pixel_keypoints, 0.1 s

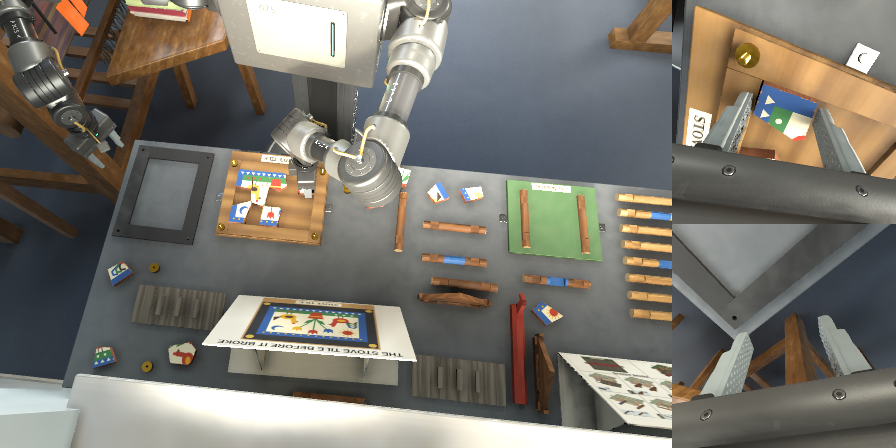R -600 -188 1194, -1 35 93, -53 79 -30, 64. L -78 -114 1262, -1 35 94, 3 94 -35, 60. Base. Camera 1179, 1 -35 -94

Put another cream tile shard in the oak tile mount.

R251355500284375500263411500 L469404492 B500500500
